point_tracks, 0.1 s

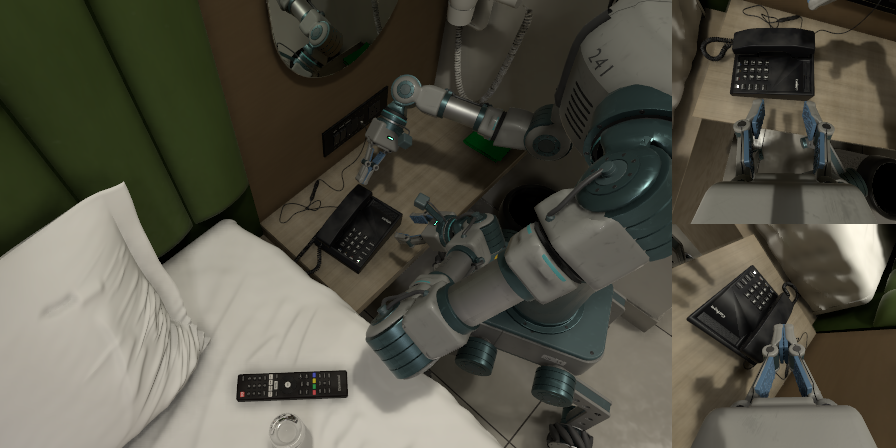R 64 -110 1193, -45 87 22, -81 -30 -50, 0. L 165 10 1142, -51 -5 86, 61 -72 32, 50. Base. Camera 1106, -3 -54 -84
0: (386.2, 130.1, 1.167)
1: (365.4, 177.7, 1.198)
2: (358.8, 174.8, 1.188)
10: (445.6, 230.7, 1.039)
11: (416.9, 216.1, 1.153)
12: (399.4, 238.7, 1.131)
base: (0.000, 0.000, 0.000)

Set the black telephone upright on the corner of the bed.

0: (386.3, 130.0, 1.167)
1: (365.5, 177.6, 1.198)
2: (358.8, 174.7, 1.188)
10: (445.8, 230.5, 1.039)
11: (417.1, 216.0, 1.153)
12: (399.5, 238.5, 1.131)
base: (0.004, -0.002, 0.000)
